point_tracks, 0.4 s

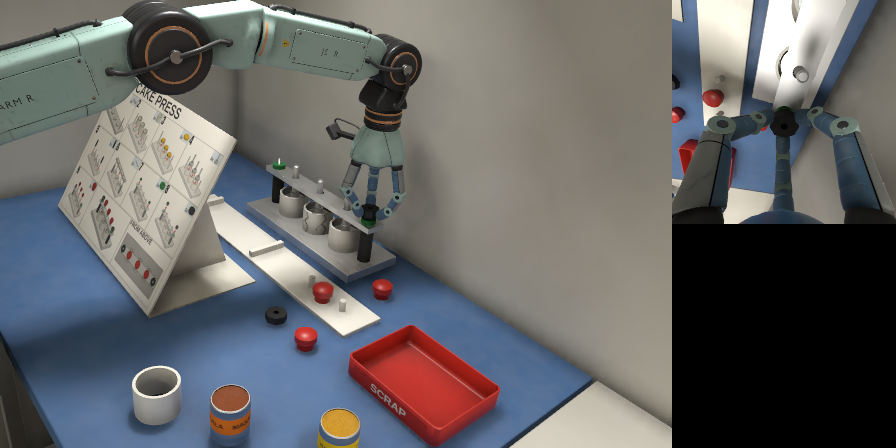R 59 -28 1069, -10 88 47, 89 -13 43, 27, tips 0 -21 146, 18 11 146, -19 10 146. Base. Camera 595, 9 -88 -47
0: (378.3, 141.5, 1.012)
1: (357.4, 208.5, 1.059)
2: (380.8, 205.2, 1.079)
3: (0.000, -0.021, 0.146)
4: (0.018, 0.011, 0.146)
5: (-0.019, 0.010, 0.146)
base: (0.000, 0.000, 0.000)

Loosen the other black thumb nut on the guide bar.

0: (378.6, 140.7, 1.013)
1: (367.6, 209.9, 1.056)
2: (370.8, 202.4, 1.083)
3: (0.000, -0.003, 0.137)
4: (-0.004, -0.004, 0.132)
5: (0.005, -0.001, 0.132)
